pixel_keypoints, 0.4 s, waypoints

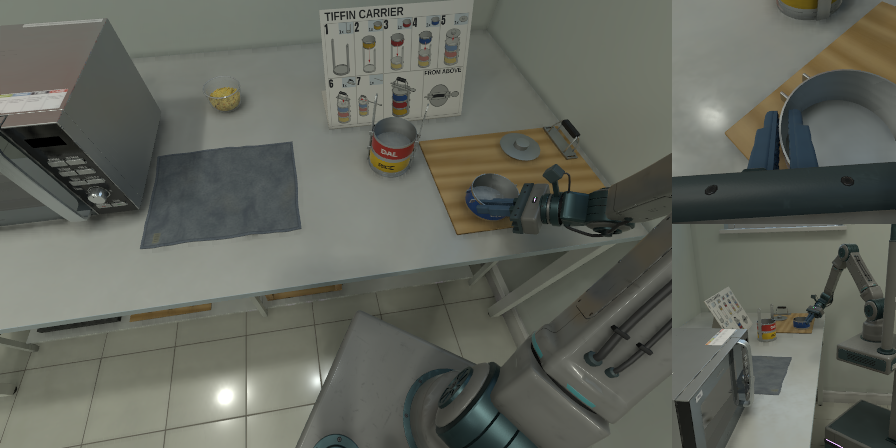R 348 -41 725, -69 -8 72, 55 -71 44, 8. Base. Camera 649, 0 -53 -85

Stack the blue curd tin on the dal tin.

R705476500645477502648469498 B500500500
